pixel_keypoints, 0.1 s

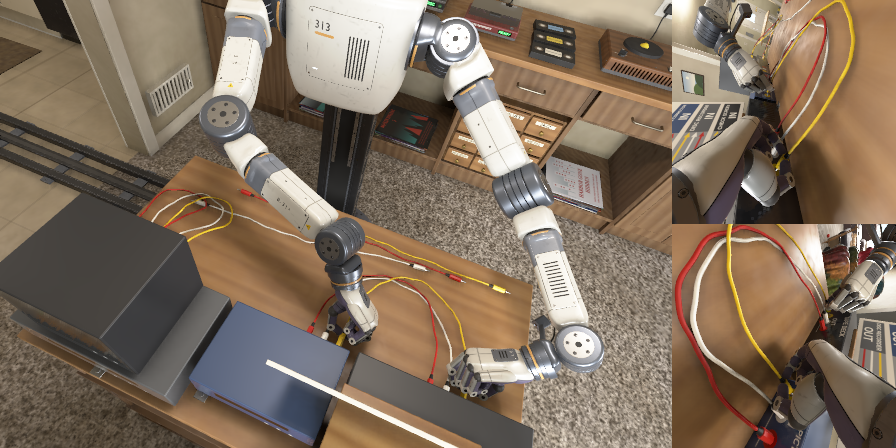R 11 233 767, -46 80 37, 87 49 4, 2, tips 17 35 106, 18 57 108, 6 45 62, -10 43 56, -22 42 51. L 242 324 729, -40 84 37, 90 44 -4, 2, tips 17 -34 107, 19 -56 108, 6 -45 62, -10 -43 56, -22 -42 51. Camera 1572, 10 -60 -79

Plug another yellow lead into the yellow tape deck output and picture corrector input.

R533607497500669498507674497t500506497i501493496m500499500r500500500l500500500 L658684497627754498620748497t501491496i502509495m500500500r500500500l501500501
